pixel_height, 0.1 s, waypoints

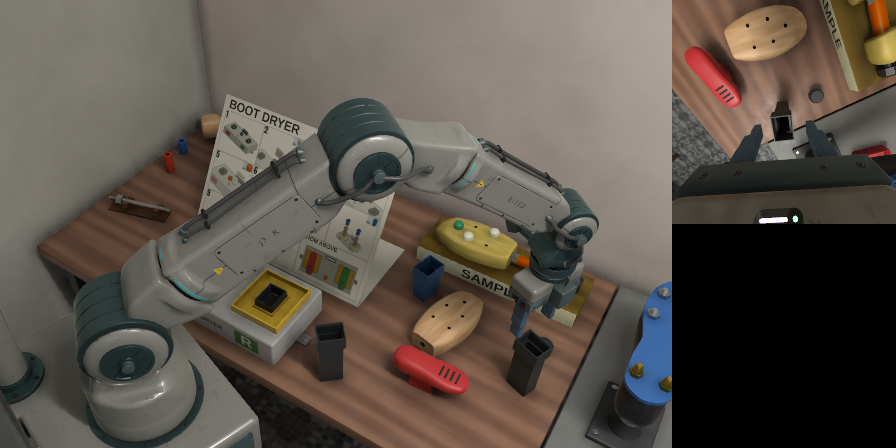R 329 894 733, -1 100 0, 83 1 56, 62. Base. Camera 1059, 0 68 73, 100 -1 0

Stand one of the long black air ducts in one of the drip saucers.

R534319165500497499500 B500500500
